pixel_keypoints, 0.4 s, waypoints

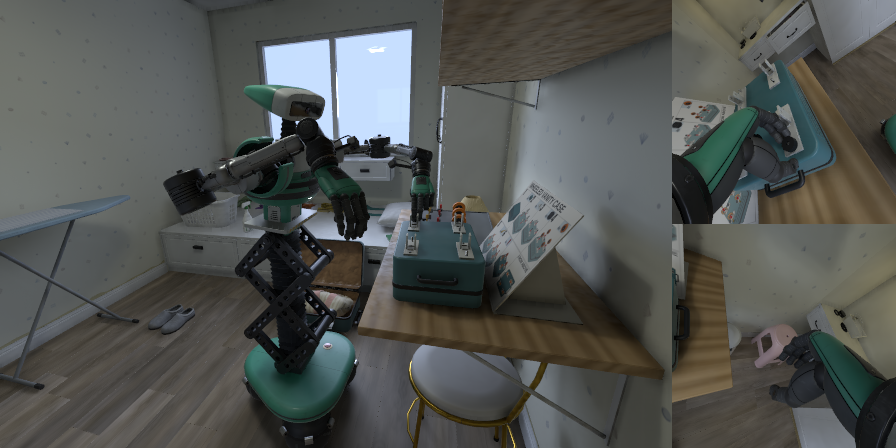R 28 10 687, 5 95 31, 57 22 -79, 42, tips 15 18 125, 21 75 125, 4 76 125, -12 76 122, -28 78 109. L 278 -29 1115, 3 96 29, 18 -29 94, 34, tips 16 -21 124, 24 -72 125, 5 -70 124, -10 -41 62, -21 -39 56. Base. Camera 1336, -4 -95 -30

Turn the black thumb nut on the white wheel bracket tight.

R510423500503502503522513496t500500499i500500500m500500501r500500500l500500500 L579428495577476500578483491t500500500i500500500m503488501r500500503l500500503 B500500500
